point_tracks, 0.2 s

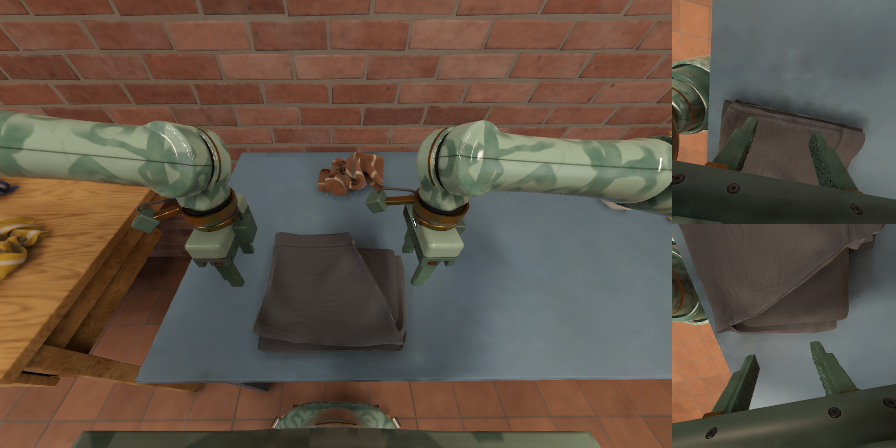R 141 71 409, 0 69 72, -2 -72 69, 59. L -170 72 407, 0 69 72, 0 -72 69, 59. Base. Head 0 50. Camera 506, 0 -64 -77
0: (433.1, 214.7, 0.323)
1: (418.1, 281.2, 0.382)
2: (407.0, 244.7, 0.437)
10: (215.5, 215.3, 0.320)
11: (247.0, 245.3, 0.434)
12: (234.5, 282.2, 0.380)
base: (0.000, 0.000, 0.000)
head: (0.001, 0.872)

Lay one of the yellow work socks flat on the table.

0: (451.7, 199.9, 0.328)
1: (433.5, 266.6, 0.390)
2: (421.0, 231.9, 0.443)
10: (202.5, 200.3, 0.325)
11: (237.3, 232.2, 0.440)
12: (224.1, 267.4, 0.387)
head: (0.000, 0.872)
